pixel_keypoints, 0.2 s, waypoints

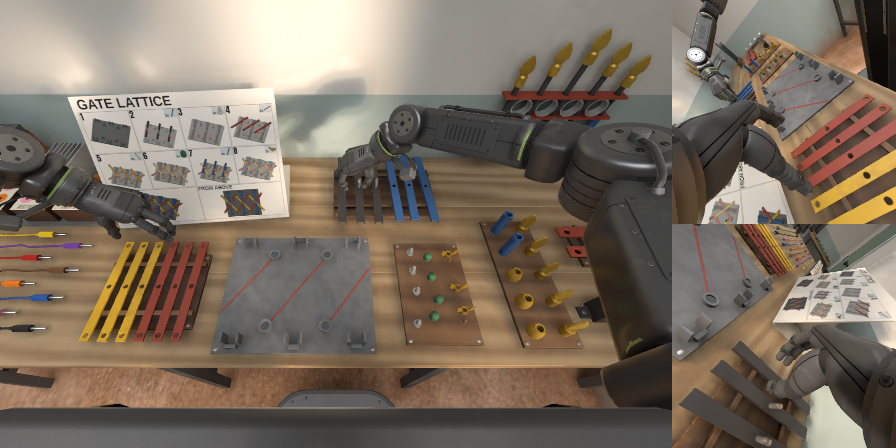R 43 -92 670, 0 44 90, -100 0 0, 29, tips 13 18 105, 20 59 106, 5 60 105, -8 34 56, -18 33 50. L -361 21 533, 0 57 82, -100 0 0, 81, tips 13 11 103, 20 -89 104, 5 -90 105, -8 -33 56, -18 -33 50. Base. Head 0 55. Camera 597, 0 -57 -82

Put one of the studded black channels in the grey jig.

R510378570512427559503427559t501511496i499495498m500494498r500500499l501500500 L264452499281515498334515500t500500500i500500500r500500501l500500500 B501500500 E503498
